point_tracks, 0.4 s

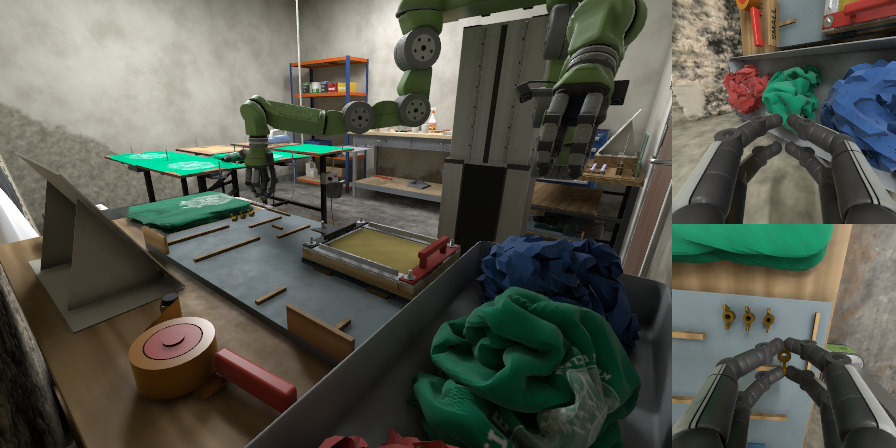R -239 -98 1062, 0 94 33, 57 -27 78, 0, tips 18 -7 146, 18 7 146, -18 8 146, -18 -7 146. L 306 -82 448, -41 89 -20, 50 41 76, 3, tips 18 10 147, 18 -9 147, -18 -9 147, -18 9 147. Base. Camera 356, -1 -94 -33
0: (258.8, 155.4, 1.022)
1: (259.2, 193.4, 1.055)
2: (263.8, 192.1, 1.070)
3: (0.018, -0.007, 0.146)
4: (0.018, 0.007, 0.146)
5: (-0.018, 0.008, 0.146)
6: (-0.018, -0.007, 0.146)
10: (581.6, 92.1, 0.472)
11: (558.5, 167.4, 0.457)
12: (558.8, 158.1, 0.439)
13: (0.018, 0.010, 0.147)
14: (0.018, -0.009, 0.147)
15: (-0.018, -0.009, 0.147)
16: (-0.018, 0.009, 0.147)
base: (0.000, 0.000, 0.000)

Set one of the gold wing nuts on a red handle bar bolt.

0: (280.7, 148.2, 0.926)
1: (281.7, 190.4, 0.957)
2: (284.5, 188.8, 0.975)
3: (0.018, 0.006, 0.140)
4: (0.018, -0.012, 0.137)
5: (-0.018, -0.010, 0.137)
6: (-0.018, 0.012, 0.136)
10: (582.8, 92.3, 0.471)
11: (559.5, 167.8, 0.456)
12: (559.9, 158.4, 0.438)
13: (0.018, 0.010, 0.146)
14: (0.018, -0.010, 0.146)
16: (-0.018, 0.010, 0.147)
